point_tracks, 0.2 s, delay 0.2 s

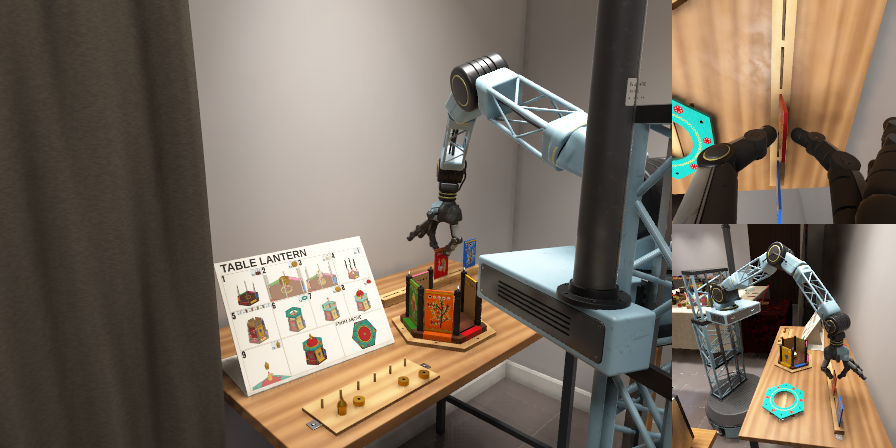R 374 87 1659, -3 96 28, -64 -23 73, 18, tips 0 -22 176, 30 124 157, 0 20 179, -30 124 157. Base. Camera 1377, -2 -98 -21
0: (444.5, 214.7, 1.626)
1: (445.5, 249.1, 1.645)
2: (436.8, 246.1, 1.673)
3: (0.000, -0.022, 0.176)
4: (0.030, 0.124, 0.157)
5: (0.000, 0.020, 0.179)
6: (-0.030, 0.124, 0.157)
base: (0.000, 0.000, 0.000)

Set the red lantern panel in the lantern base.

0: (444.3, 218.0, 1.628)
1: (443.4, 251.6, 1.654)
2: (438.5, 249.9, 1.669)
3: (0.000, -0.014, 0.176)
5: (0.000, 0.010, 0.179)
